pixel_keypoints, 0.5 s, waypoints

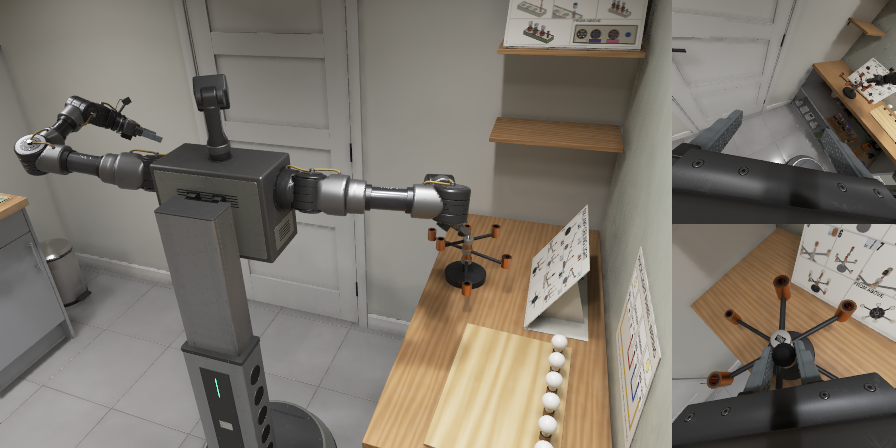R 441 21 1843, 61 45 65, 50 41 -76, 30. L -675 -327 1976, 79 27 55, 48 30 -83, 110. Base. Camera 1186, -5 -86 -50

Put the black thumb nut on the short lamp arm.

R608485507621504504628511509 L288350500
